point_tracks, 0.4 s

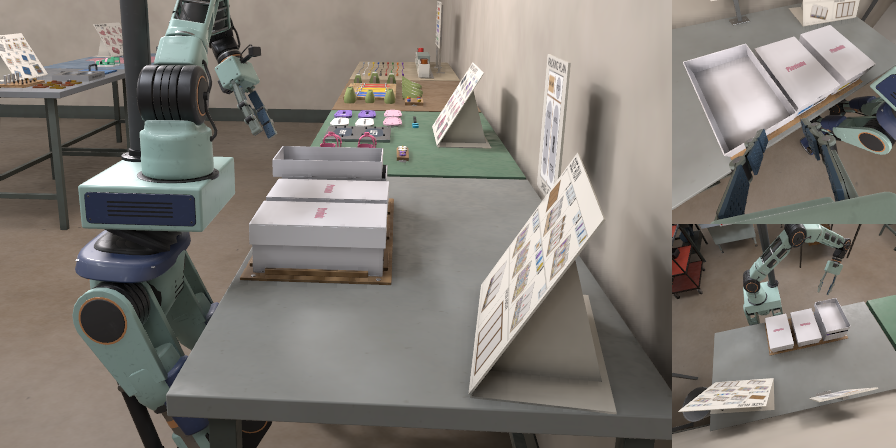R -181 -237 1888, 42 88 -20, -41 -1 -91, 60. Base. Camera 524, 0 -96 -29
0: (241.6, 85.0, 1.912)
1: (269.1, 128.4, 1.924)
2: (252.7, 124.4, 1.852)
base: (0.000, 0.000, 0.000)

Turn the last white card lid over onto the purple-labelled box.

0: (228.8, 98.7, 1.929)
1: (261.8, 137.2, 1.934)
2: (256.6, 123.6, 1.858)
